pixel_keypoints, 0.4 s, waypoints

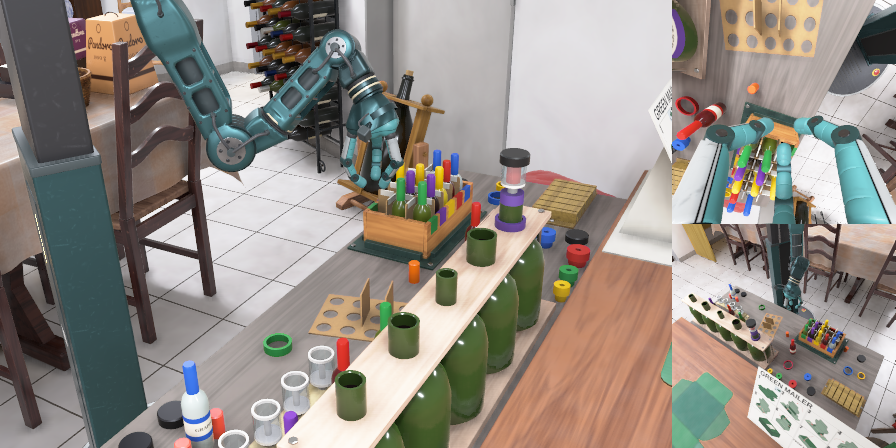R 70 -86 1391, 4 89 45, -75 -27 60, 29, tips 0 -23 152, 20 11 152, -20 12 152. Base. Camera 751, -4 -90 -44

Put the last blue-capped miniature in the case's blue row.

R492379411502484411489470416t500500500i500500500m500500499 B500500500
